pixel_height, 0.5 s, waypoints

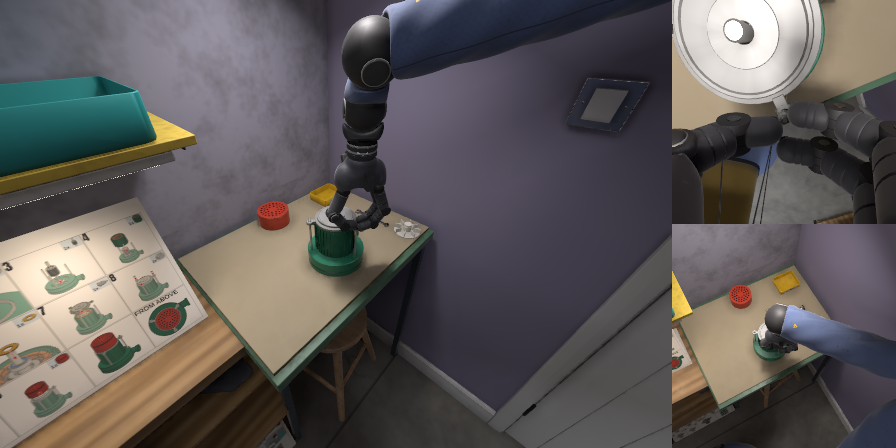R 50 374 493, 0 100 0, 94 0 33, 0, tips 0 -13 160, 15 12 161, -15 5 158. Base. Head -8 36. Camera 536, 0 59 80, 100 0 0

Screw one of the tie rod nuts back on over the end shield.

R353226162500610500500t500507495i500492496m500498500 B500500500 E500500
